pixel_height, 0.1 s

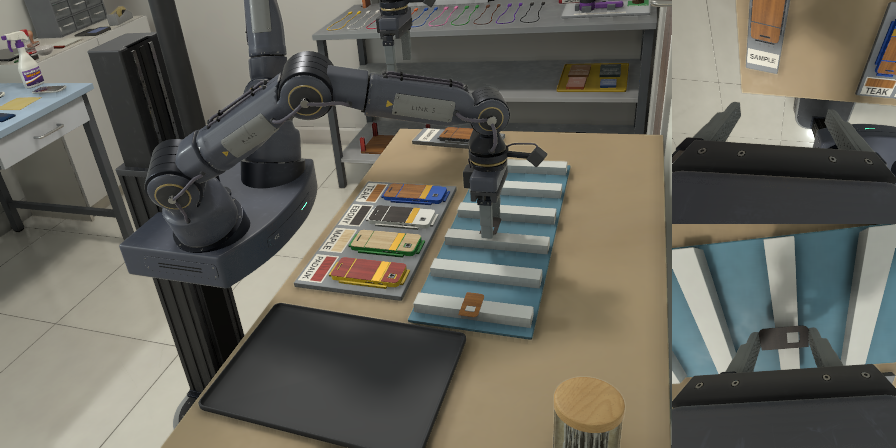R 204 658 1077, 1 100 -1, -38 0 -92, 61. L 90 485 1591, 0 100 0, -38 0 -93, 110. Base. Camera 712, -7 50 86, 99 14 0

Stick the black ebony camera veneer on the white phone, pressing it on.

R471211064500500500495 L399061227500500500500 B500500500
